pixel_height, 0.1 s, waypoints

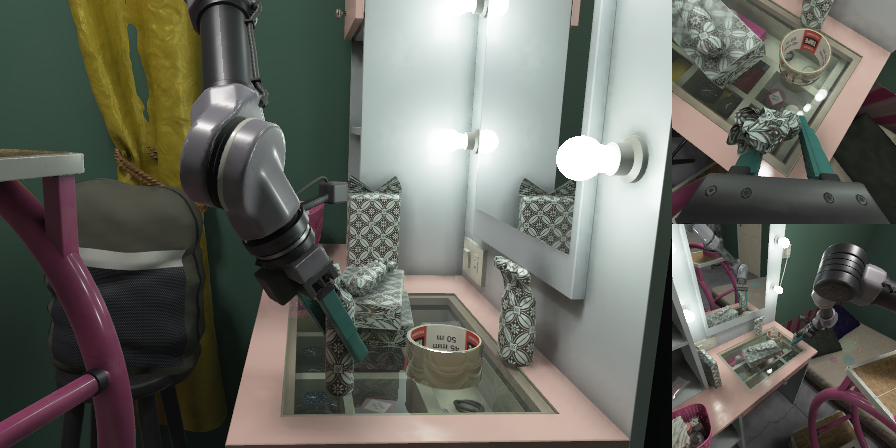R 15 245 596, 45 84 30, 56 0 -83, 38. Camera 303, 0 18 98, 100 -2 0

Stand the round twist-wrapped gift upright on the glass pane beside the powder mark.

R344341058499499499518
